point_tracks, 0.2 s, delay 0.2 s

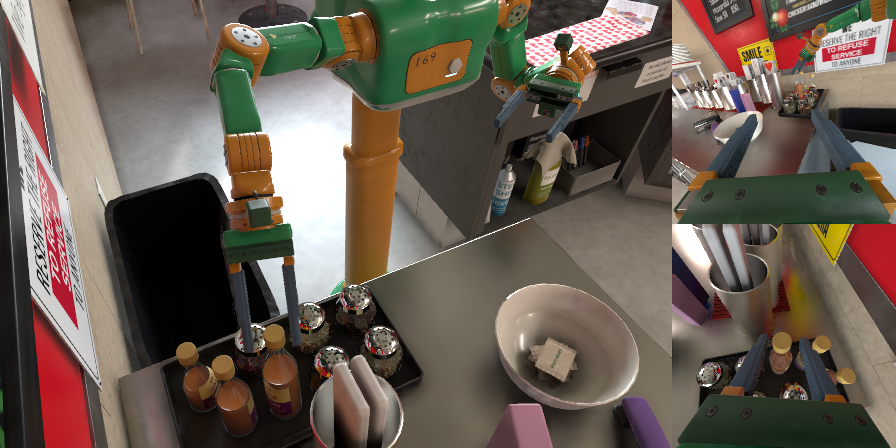R -78 140 647, 13 99 0, -99 13 -9, 46. L 323 -165 900, -61 63 -48, -78 -37 50, 80. Camera 760, -1 -68 -73
0: (258.3, 240.4, 0.647)
1: (297.9, 333.3, 0.650)
2: (244.1, 341.5, 0.644)
10: (552.6, 90.7, 0.959)
11: (496.5, 118.6, 0.926)
12: (553.0, 134.6, 0.875)

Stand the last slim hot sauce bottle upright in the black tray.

0: (251.3, 184.9, 0.638)
1: (292.2, 279.1, 0.641)
2: (237.6, 287.3, 0.635)
10: (552.4, 90.4, 0.959)
11: (496.5, 118.2, 0.926)
12: (552.9, 134.1, 0.876)
